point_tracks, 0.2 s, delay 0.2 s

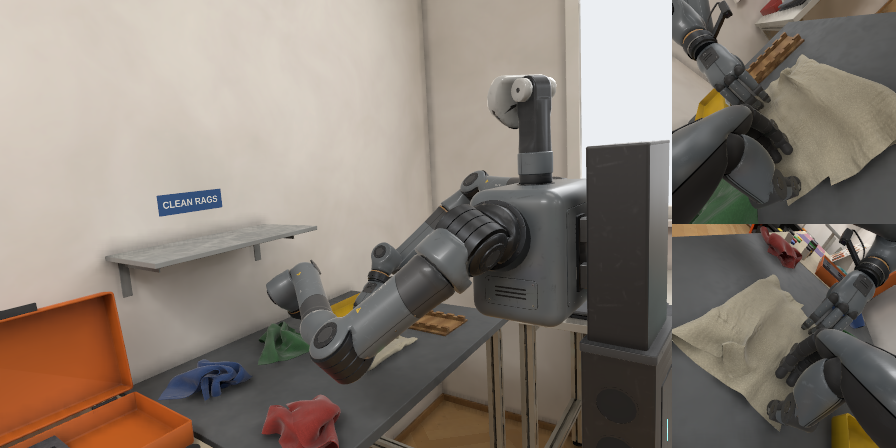R 109 306 1330, 7 99 13, -66 14 -74, 28, tips 17 25 123, 26 69 124, 6 70 125, -15 69 121. L -24 334 1204, 8 99 15, -73 16 -67, 28, tips 17 -25 123, 26 -69 125, 6 -68 124, -15 -69 121. Base. Camera 502, -8 -99 -13
0: (369.8, 288.2, 1.315)
1: (377.3, 325.6, 1.348)
2: (367.3, 330.8, 1.312)
3: (0.017, 0.025, 0.123)
4: (0.026, 0.069, 0.124)
5: (0.006, 0.070, 0.125)
6: (-0.015, 0.069, 0.121)
10: (321.9, 306.0, 1.187)
11: (319.2, 352.9, 1.188)
12: (332.6, 346.6, 1.220)
13: (0.017, -0.025, 0.123)
14: (0.026, -0.069, 0.125)
15: (0.006, -0.068, 0.124)
16: (-0.015, -0.069, 0.121)
base: (0.000, 0.000, 0.000)

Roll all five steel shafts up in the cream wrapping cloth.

0: (369.5, 290.3, 1.316)
1: (377.1, 327.6, 1.349)
2: (367.1, 332.9, 1.313)
4: (0.025, 0.069, 0.125)
5: (0.006, 0.069, 0.124)
6: (-0.014, 0.069, 0.121)
10: (321.7, 307.9, 1.188)
11: (319.4, 354.8, 1.189)
12: (332.8, 348.4, 1.221)
13: (0.017, -0.024, 0.123)
14: (0.025, -0.069, 0.125)
15: (0.006, -0.069, 0.124)
16: (-0.014, -0.069, 0.120)
